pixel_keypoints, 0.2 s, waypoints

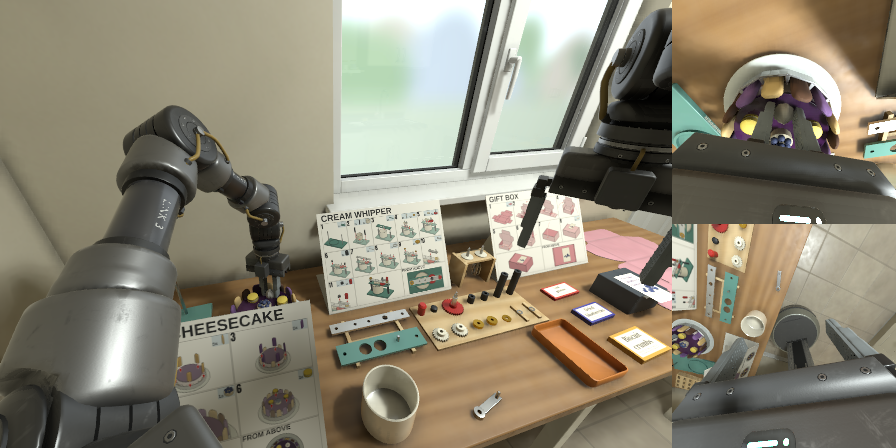R 306 36 332, 0 88 47, 77 30 -57, 110. L -189 196 773, -2 92 40, 97 12 -22, 27. Base. Camera 1357, 0 -88 -47

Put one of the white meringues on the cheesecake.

R792398503 L431545501444602498425596503 B500500500
